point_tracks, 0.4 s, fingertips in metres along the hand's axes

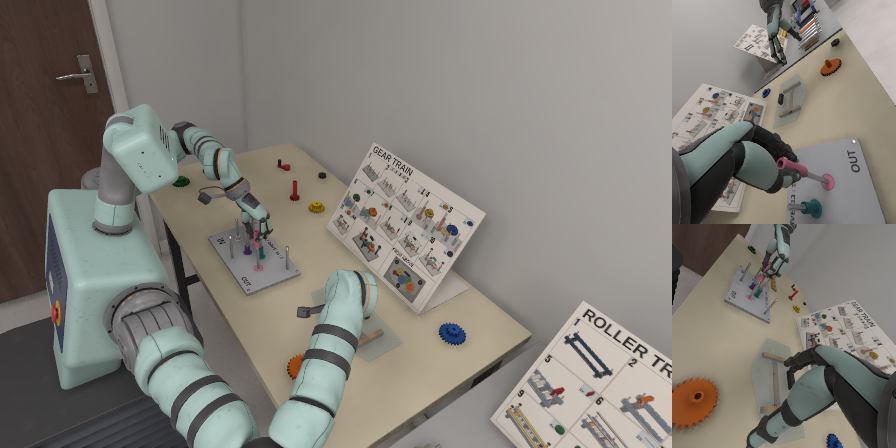R 0 198 885, -7 81 59, 2 -59 81, 81, tips 13 -10 103, 18 89 104, 3 90 105. L -203 31 1097, -8 79 60, -94 -27 22, 7, tips 13 -29 104, 20 -47 105, 5 -49 105. Base. Camera 807, 7 -81 -59
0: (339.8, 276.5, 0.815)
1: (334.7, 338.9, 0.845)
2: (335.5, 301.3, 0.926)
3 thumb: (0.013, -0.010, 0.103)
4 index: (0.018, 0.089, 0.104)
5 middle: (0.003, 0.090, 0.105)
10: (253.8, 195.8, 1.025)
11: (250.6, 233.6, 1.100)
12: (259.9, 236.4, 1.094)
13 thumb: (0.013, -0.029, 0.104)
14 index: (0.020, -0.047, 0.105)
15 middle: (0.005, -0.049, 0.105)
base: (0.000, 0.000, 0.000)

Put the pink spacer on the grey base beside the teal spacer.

0: (339.8, 276.4, 0.815)
1: (334.7, 338.9, 0.845)
2: (335.5, 301.3, 0.926)
10: (253.8, 197.9, 1.025)
11: (251.8, 235.2, 1.102)
12: (258.8, 237.4, 1.097)
13 thumb: (0.014, -0.040, 0.101)
14 index: (0.019, -0.042, 0.103)
15 middle: (0.004, -0.044, 0.102)
